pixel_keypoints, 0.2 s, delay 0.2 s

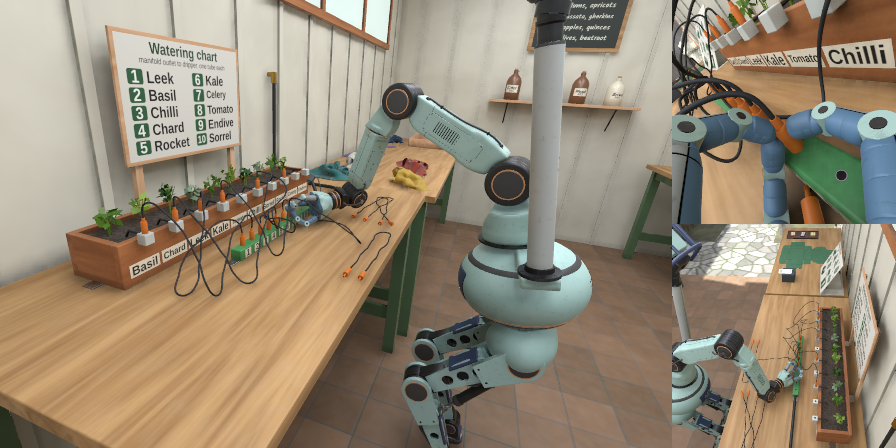R -148 -33 1140, -83 27 -48, -23 63 74, 10, tips 0 -15 132, 15 2 132, -8 -5 129. Base. Camera 418, 6 -94 -35

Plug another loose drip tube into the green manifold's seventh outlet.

R485468500453476497451487503t500497500i503502500m497502500
